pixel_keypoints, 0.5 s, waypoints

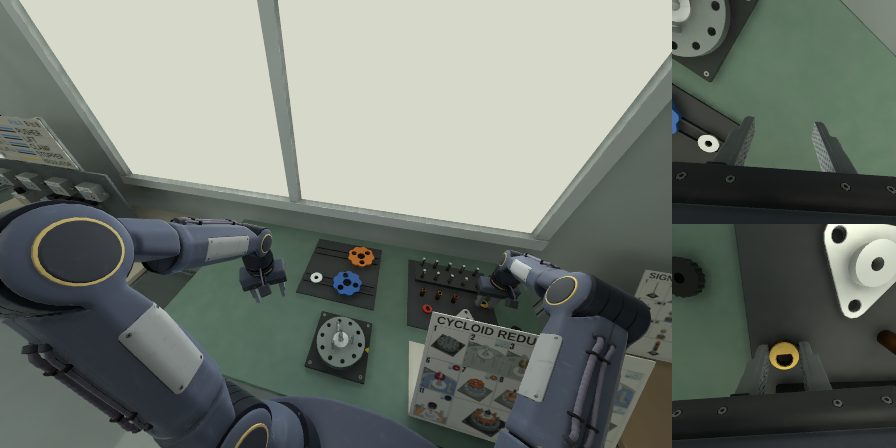R 533 286 805, 0 76 66, -98 -13 15, 31. L -190 205 651, 0 76 65, -95 19 -23, 61. Base. Camera 762, 0 -76 -65

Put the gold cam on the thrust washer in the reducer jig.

R667575458653607465647606459 L425565500420609500448598501 B500500500
